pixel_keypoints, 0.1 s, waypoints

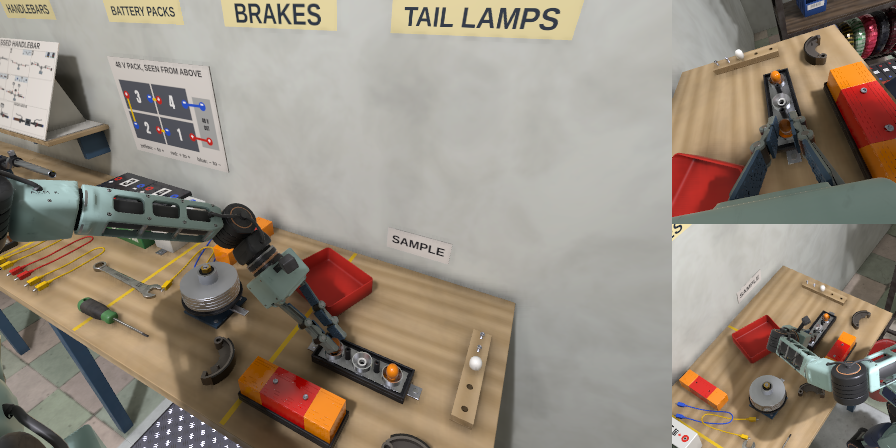R -9 216 680, 65 76 8, -47 49 -74, 20. Camera 608, -1 -84 -55

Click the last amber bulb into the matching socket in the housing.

R453598504497662493492673514
